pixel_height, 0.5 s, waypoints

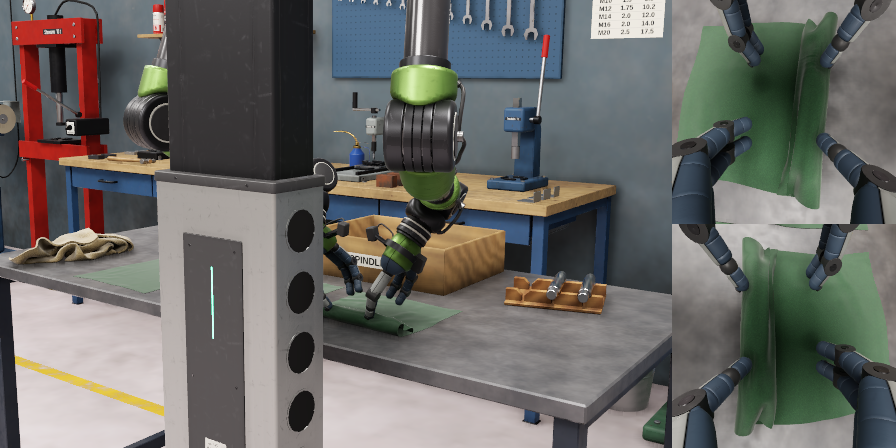R 90 417 1529, -26 89 36, 59 -15 79, 69, tips 0 -44 145, 12 43 146, -12 43 147. L 9 417 1590, 42 89 -14, -59 15 -79, 70, tips 0 44 146, 12 -43 147, -12 -43 147. Base. Camera 458, 0 17 99, 100 0 0

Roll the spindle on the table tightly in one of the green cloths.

R381302043498500501501t500500500i500500500m500500500 L336293043501500500501t500500500i500500500m500499500 B500501500
